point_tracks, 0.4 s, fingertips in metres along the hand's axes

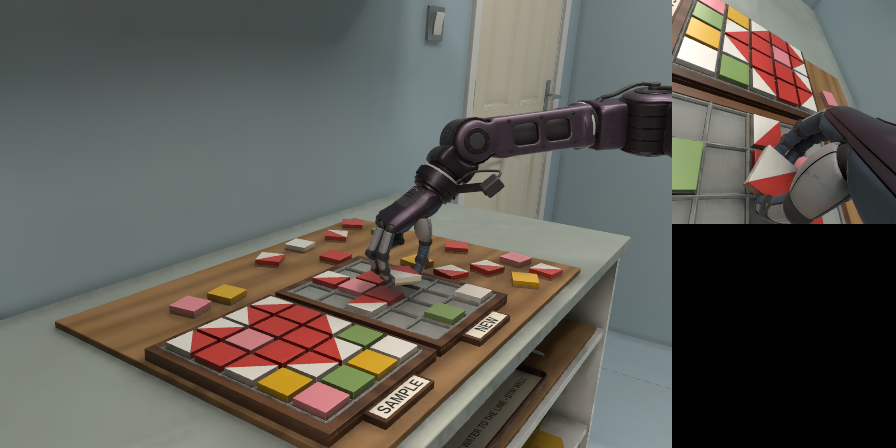R 89 65 869, -4 96 27, -93 7 -37, 36, tips 13 14 105, 20 62 105, 6 62 105, -8 35 48, -18 34 44. Base. Camera 360, 4 -96 -27
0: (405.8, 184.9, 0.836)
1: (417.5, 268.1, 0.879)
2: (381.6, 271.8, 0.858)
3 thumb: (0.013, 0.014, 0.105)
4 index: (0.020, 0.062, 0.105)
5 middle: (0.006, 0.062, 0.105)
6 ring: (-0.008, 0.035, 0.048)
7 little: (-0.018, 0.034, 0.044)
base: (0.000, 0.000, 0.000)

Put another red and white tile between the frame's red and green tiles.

0: (416.0, 191.1, 0.820)
1: (419.7, 274.6, 0.865)
2: (399.0, 280.8, 0.839)
3 thumb: (0.014, 0.026, 0.103)
4 index: (0.020, 0.056, 0.104)
5 middle: (0.005, 0.056, 0.104)
